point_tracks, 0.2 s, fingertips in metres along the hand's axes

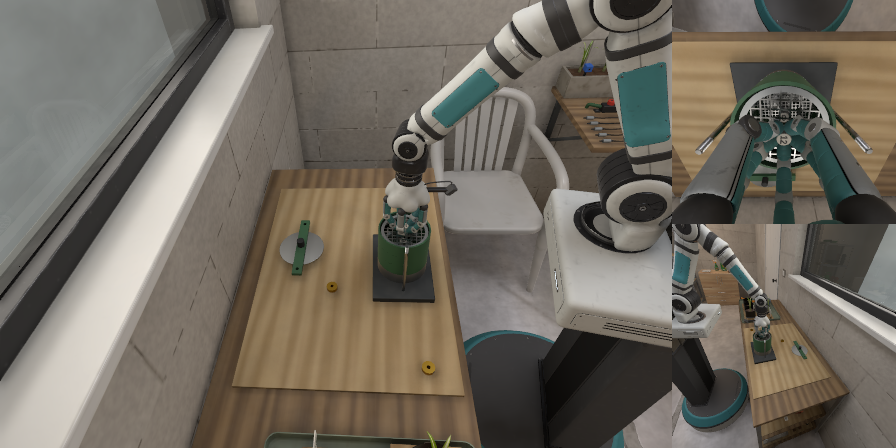R 173 5 1010, 6 71 70, -85 41 -34, 12, tips 0 -14 146, 13 -4 147, 8 11 146, -8 11 146, -13 -4 147. Base. Camera 903, -6 -71 -70
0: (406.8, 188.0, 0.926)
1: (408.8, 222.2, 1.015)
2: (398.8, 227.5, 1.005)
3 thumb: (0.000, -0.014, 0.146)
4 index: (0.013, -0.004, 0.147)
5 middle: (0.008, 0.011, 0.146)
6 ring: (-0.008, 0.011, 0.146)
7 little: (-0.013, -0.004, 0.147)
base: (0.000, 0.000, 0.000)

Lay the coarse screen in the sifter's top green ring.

0: (406.2, 192.3, 0.935)
1: (406.4, 226.7, 1.023)
2: (400.1, 230.1, 1.016)
3 thumb: (0.000, 0.001, 0.136)
4 index: (-0.010, 0.002, 0.131)
5 middle: (-0.004, -0.009, 0.131)
6 ring: (0.005, -0.006, 0.132)
7 little: (0.010, 0.004, 0.131)
